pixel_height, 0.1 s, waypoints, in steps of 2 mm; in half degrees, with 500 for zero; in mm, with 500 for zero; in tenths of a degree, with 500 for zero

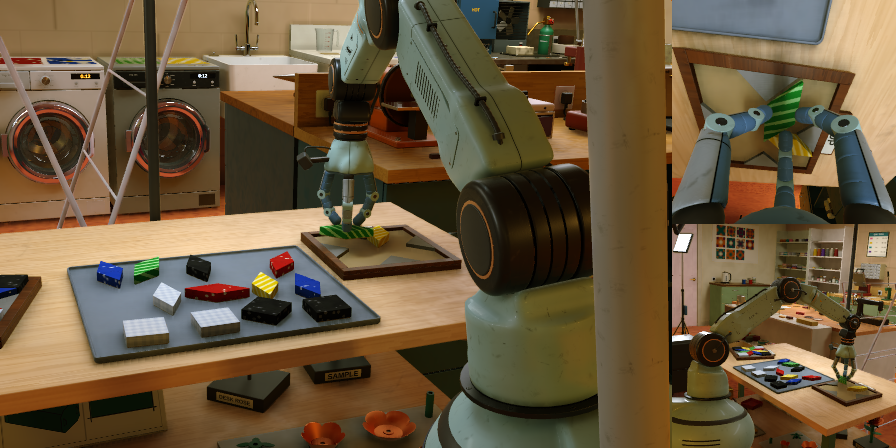R 36 404 1379, 1 100 -1, 2 1 100, 29, tips 0 -24 147, 18 13 146, -18 13 146. Base. Camera 1314, 1 29 96, 100 -4 0

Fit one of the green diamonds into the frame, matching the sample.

R346222453500499500485t500506498i497496498m504495498 B500500500
